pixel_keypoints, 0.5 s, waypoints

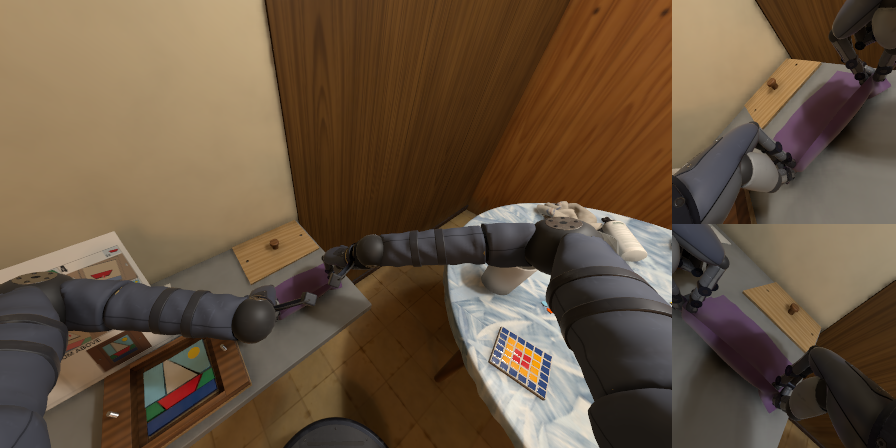R -5 161 676, 0 73 68, -72 -48 51, 0, tips 14 34 125, 25 48 125, 6 48 126, -10 43 56, -22 42 51. L -164 239 594, 0 74 68, 35 63 -69, 0, tips 14 -37 125, 23 -48 125, 6 -49 126, -10 -43 56, -22 -42 51. Base. Camera 616, 0 -73 -68

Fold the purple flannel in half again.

R502553498504594498499588498t502519494i497493497m500492496r500500500l500500500 L433613497443652497441641497t502482494i498507497m499508496r500500500l500500500 B500500500
